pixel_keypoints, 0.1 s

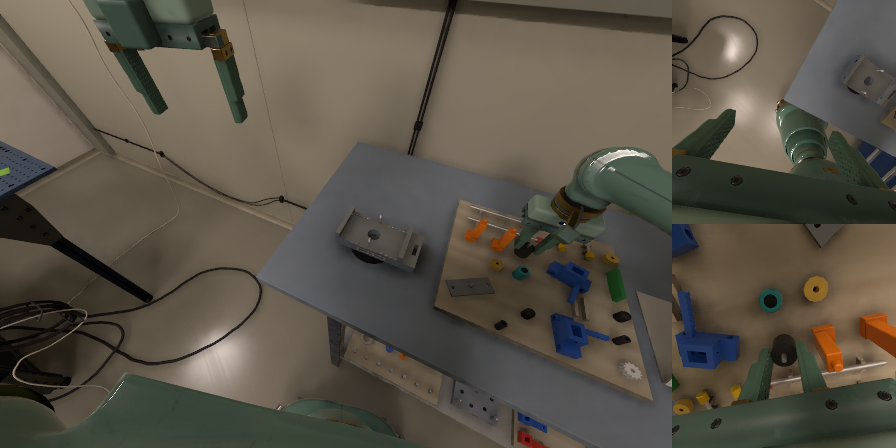R 433 49 543, 1 62 79, -90 -35 28, 28. L -186 -156 324, 0 62 78, 98 15 -12, 110. Base. Camera 514, 0 -62 -78

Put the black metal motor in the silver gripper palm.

R738470472701528484690523470 L304141500 B500500500
